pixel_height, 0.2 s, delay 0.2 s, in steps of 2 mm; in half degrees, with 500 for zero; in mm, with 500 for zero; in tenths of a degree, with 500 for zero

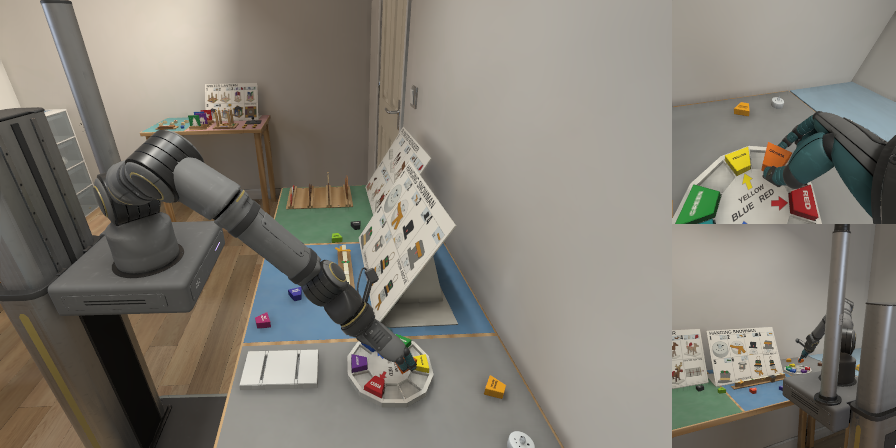R 115 540 470, 41 87 27, 54 1 -84, 17, tips 13 17 104, 13 55 105, 6 38 52. Base. Camera 1386, -1 47 88, 100 2 0

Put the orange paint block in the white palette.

R409375414501508497485t501514497i502487496m500500500 B500500500
